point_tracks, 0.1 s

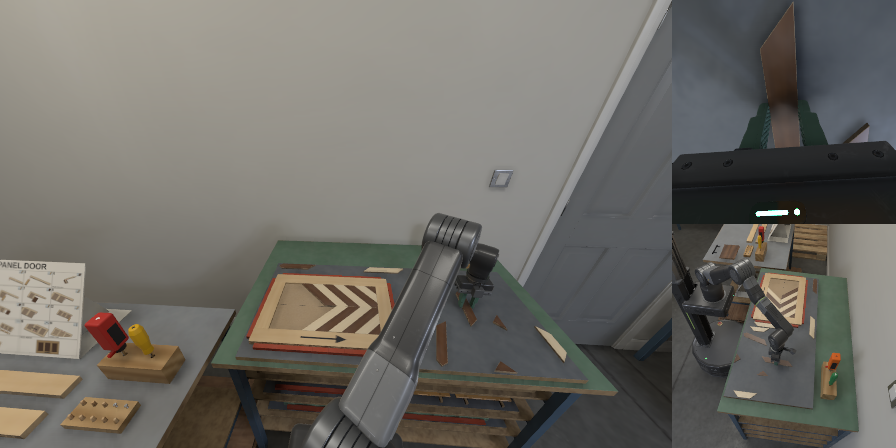R 500 306 868, 0 88 47, 99 6 -10, 30. Base. Camera 1517, 0 -88 -47
0: (474.6, 279.0, 0.811)
1: (458.5, 302.3, 0.870)
2: (472.3, 303.6, 0.865)
base: (0.000, 0.000, 0.000)

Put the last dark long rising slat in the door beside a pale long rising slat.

0: (474.7, 274.5, 0.801)
1: (462.5, 298.8, 0.859)
2: (468.2, 299.3, 0.857)
